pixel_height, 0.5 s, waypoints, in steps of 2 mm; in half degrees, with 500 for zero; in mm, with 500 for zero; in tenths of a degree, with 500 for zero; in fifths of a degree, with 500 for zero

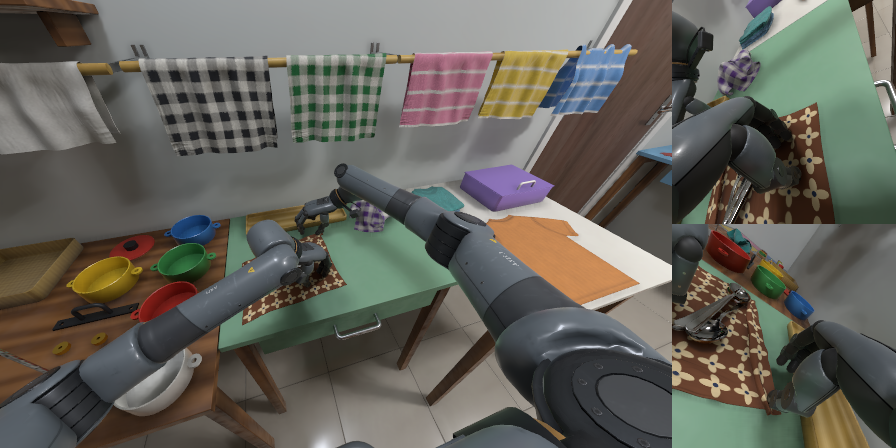R -87 514 579, -27 96 -2, -96 -28 -4, 36, tips 17 20 124, 26 73 125, 6 73 124, -13 40 66. L -59 522 393, -3 100 -2, -68 -3 -73, 38, tips 17 -20 123, 26 -75 125, 6 -74 124, -13 -40 67. Base. Head -17 40. Camera 1320, 0 64 77, 100 0 0

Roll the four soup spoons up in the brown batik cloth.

R309230402500500500501t500499500i500500500m500501500r500500500 L317282397499500501501t500500500i500501500m500500500r500500500 B500500500
